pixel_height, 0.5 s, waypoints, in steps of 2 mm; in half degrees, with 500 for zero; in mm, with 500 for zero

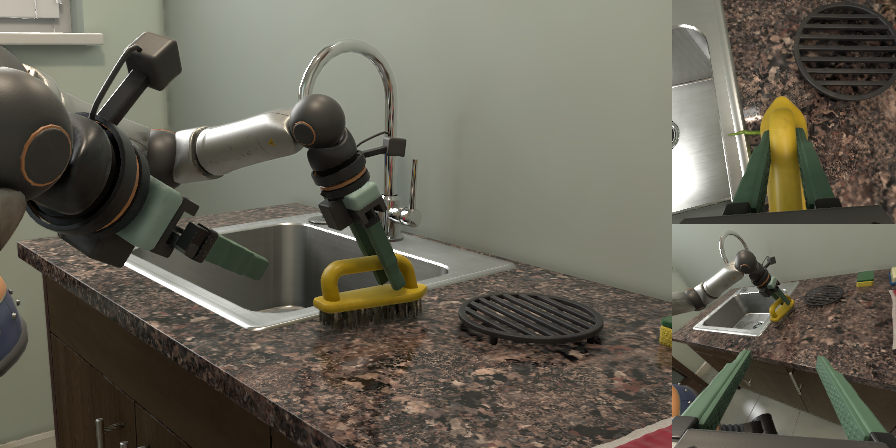R -98 142 591, 30 43 85, 81 37 -46, 80. L 70 295 1010, 40 90 17, 48 -5 -87, 25. Camera 1150, 0 22 98, 100 0 0

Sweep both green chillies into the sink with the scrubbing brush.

R206236504 L378273426501491503475
